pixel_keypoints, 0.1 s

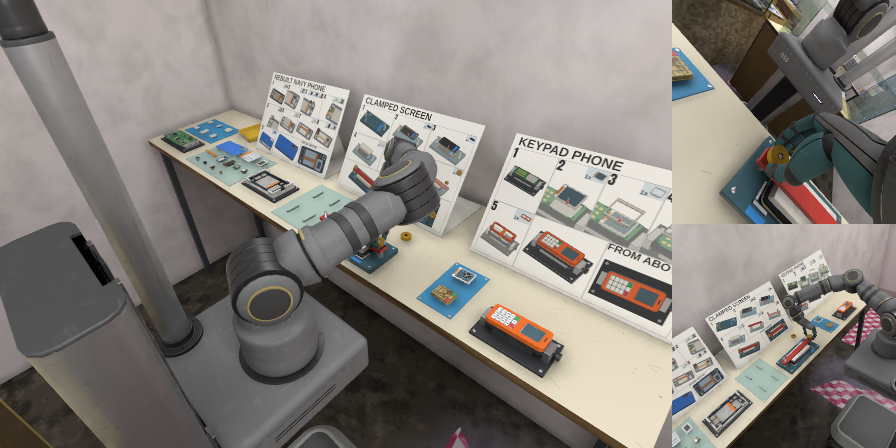R 106 41 971, 9 80 59, -67 49 -56, 23, tips 12 22 104, 20 56 105, 5 58 105. Base. Camera 680, -9 -80 -59

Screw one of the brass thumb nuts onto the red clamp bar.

R541462499547522489537525509t501512497i499496499m500496499 B500500500
